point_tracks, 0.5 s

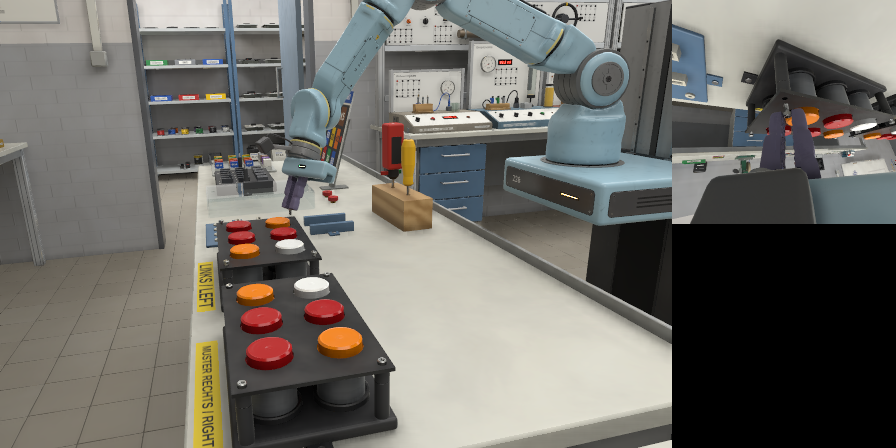R -91 -42 984, -26 96 -10, 81 16 -57, 8. Base. Camera 335, -3 -96 -28
0: (304.8, 143.7, 0.996)
1: (283.2, 200.8, 0.992)
2: (293.8, 202.7, 0.976)
base: (0.000, 0.000, 0.000)

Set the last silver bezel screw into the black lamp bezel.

0: (304.3, 146.4, 0.997)
1: (283.2, 203.5, 0.992)
2: (292.8, 205.3, 0.978)
